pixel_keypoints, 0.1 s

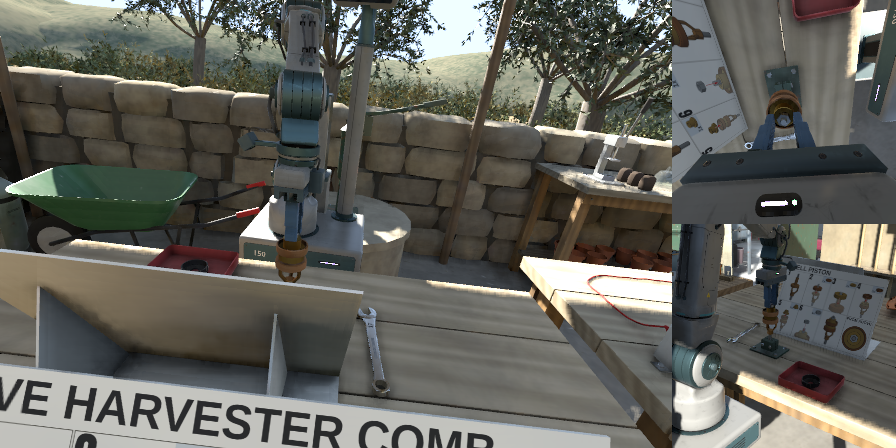R -75 11 613, -10 92 38, 12 -37 92, 26. Base. Camera 442, 10 -91 -39

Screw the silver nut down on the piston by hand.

R461408499461515503453500497 B500500500
